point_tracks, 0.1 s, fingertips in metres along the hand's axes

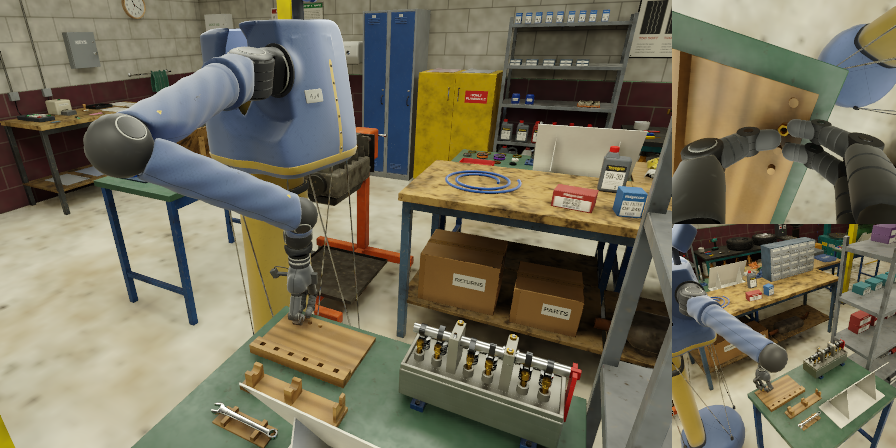R -97 271 1248, 2 92 40, 26 -39 88, 4, tips 0 -15 159, 15 13 160, -15 9 159. Camera 763, -2 -91 -41
0: (299.6, 280.8, 1.200)
1: (300.2, 318.9, 1.237)
2: (302.9, 314.2, 1.258)
3 thumb: (0.000, -0.015, 0.159)
4 index: (0.015, 0.013, 0.160)
5 middle: (-0.015, 0.009, 0.159)

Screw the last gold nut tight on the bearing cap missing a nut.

0: (299.5, 280.7, 1.200)
1: (300.4, 318.4, 1.239)
2: (302.6, 314.4, 1.257)
3 thumb: (0.000, -0.010, 0.156)
4 index: (0.015, 0.008, 0.159)
5 middle: (-0.015, 0.006, 0.158)
